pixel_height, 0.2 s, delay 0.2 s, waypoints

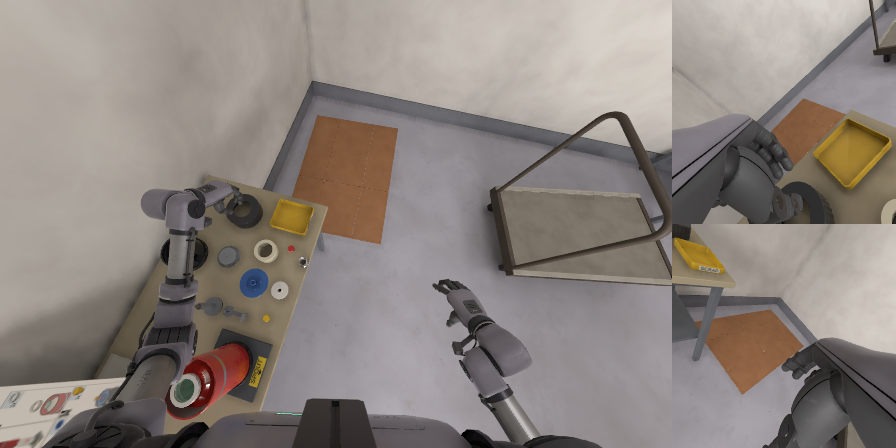R 341 752 8, 0 100 0, -13 0 99, 96, tips 15 -12 123, 26 105 124, 5 106 125, -16 106 122, -40 102 103. L -340 677 314, 2 100 0, -46 1 -89, 26, tips 15 -26 124, 22 -67 125, 5 -67 125, -11 -40 66, -27 -37 60. Base. Camera 924, 0 94 35, 100 0 0

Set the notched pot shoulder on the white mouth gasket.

R443303173500501499500 L208213216500472501501t500500500i500500500r500500499l500500499 B499500500
